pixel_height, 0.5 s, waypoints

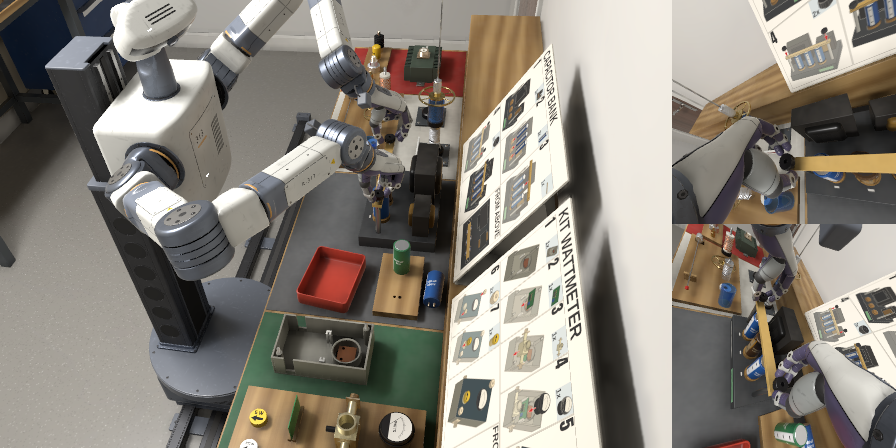R 33 838 953, 0 100 -1, 73 1 68, 16, tips 14 31 124, 24 61 125, 6 62 126, -10 43 56, -22 42 51. L 71 840 1151, 0 100 0, -96 0 -28, 30, tips 15 -24 124, 24 -69 125, 7 -69 125, -10 -41 66, -21 -39 58. Base. Camera 986, -5 69 72, 100 7 0

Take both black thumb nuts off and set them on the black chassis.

R377191149500550499485t502518494i498491497m500490496r500500500l501500500 L389135146500548500500t500500500i500500500m500500500l500500501 B500500500
